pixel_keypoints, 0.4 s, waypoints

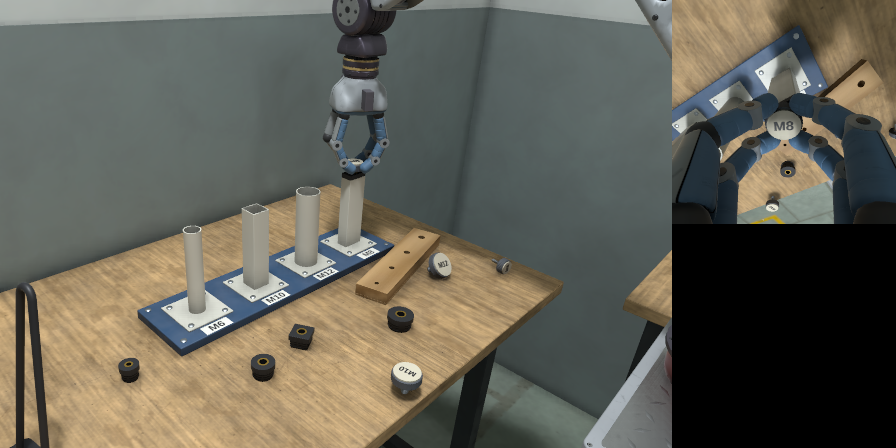R 33 -108 967, -5 90 43, 96 -8 27, 9, tips 19 -12 145, 18 13 145, -18 12 145, -18 -11 146. Base. Camera 1261, 6 -90 -44

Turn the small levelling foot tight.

R522303500508402512527409488t499493501i500506501m500507501r500493500 B500500500
